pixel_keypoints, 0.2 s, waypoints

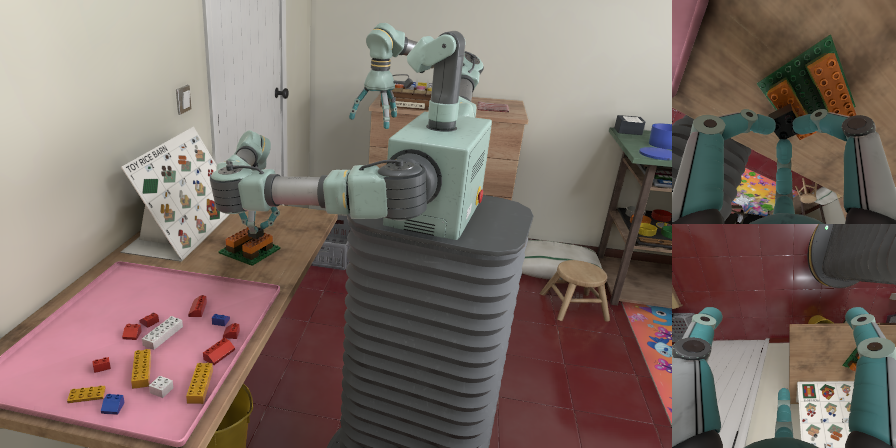R 131 -336 1776, -3 90 43, -70 29 -65, 142, tips 0 -82 147, 71 41 147, -71 41 147. L -223 15 1579, -2 91 42, -82 -26 51, 23, tips 0 20 133, 17 -9 132, -16 -9 132. Base. Camera 777, 3 -91 -42

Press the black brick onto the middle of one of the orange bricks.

R542283500 L421449510419507507426510513t500496498i495503497m505503497 B500500500
